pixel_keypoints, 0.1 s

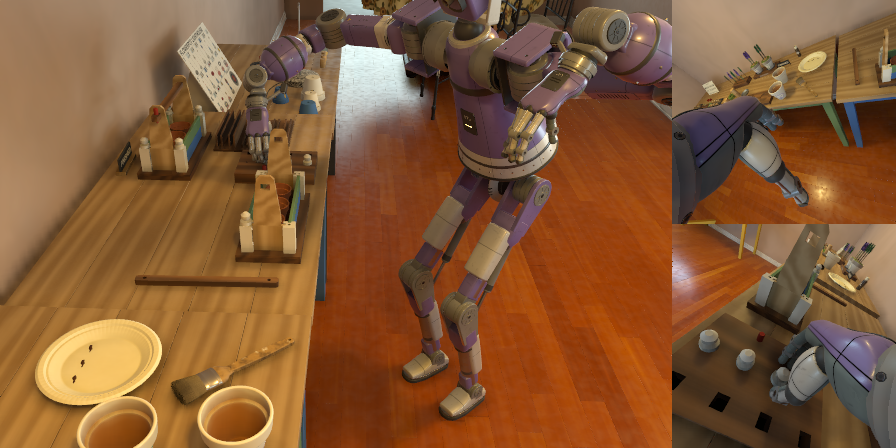R -202 -205 1856, 12 84 52, -4 53 -85, 37, tips 15 21 124, 21 73 125, 4 73 125, -13 74 122. L 351 -142 1131, -1 85 53, 83 -29 47, 96, tips 15 12 123, 21 -106 124, 4 -106 125, -13 -107 122. Base. Camera 1663, 1 -85 -53

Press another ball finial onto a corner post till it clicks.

R423339500432391496430400504t501512500i501493500m500493499r500500500 L705285500 B500500500
